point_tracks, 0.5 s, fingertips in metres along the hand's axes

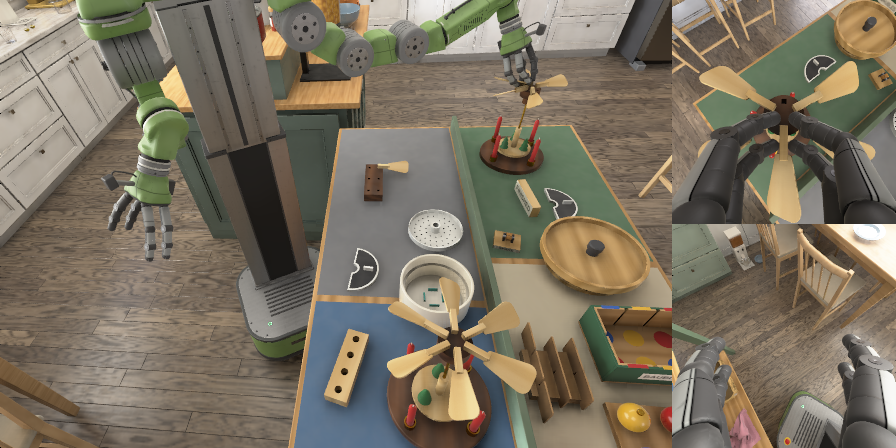R -420 31 802, -32 92 24, -79 -40 47, 126, tips 18 -74 147, 18 74 147, -18 74 147, -18 -74 147. L 580 -443 1159, 41 85 33, -71 53 -46, 8, tips 18 12 146, 18 -12 146, -18 -13 146, -18 13 147. Base. Camera 839, -8 -70 -71
0: (148.9, 184.5, 0.773)
1: (157.0, 252.6, 0.767)
2: (120.0, 224.0, 0.837)
3 thumb: (0.018, -0.074, 0.147)
4 index: (0.018, 0.074, 0.147)
5 middle: (-0.018, 0.074, 0.147)
6 ring: (-0.018, -0.074, 0.147)
10: (513.6, 39.4, 1.119)
11: (521.4, 80.4, 1.152)
12: (525.8, 77.2, 1.165)
13 thumb: (0.018, 0.012, 0.146)
14 index: (0.018, -0.012, 0.146)
15 middle: (-0.018, -0.013, 0.146)
16 ring: (-0.018, 0.013, 0.147)
base: (0.000, 0.000, 0.000)

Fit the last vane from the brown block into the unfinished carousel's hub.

0: (148.8, 184.6, 0.773)
1: (156.9, 252.7, 0.767)
2: (119.9, 224.0, 0.837)
10: (514.3, 36.2, 1.112)
11: (521.5, 78.1, 1.144)
12: (527.1, 74.0, 1.160)
13 thumb: (0.018, 0.016, 0.147)
14 index: (0.018, -0.016, 0.147)
15 middle: (-0.018, -0.015, 0.147)
16 ring: (-0.018, 0.015, 0.147)
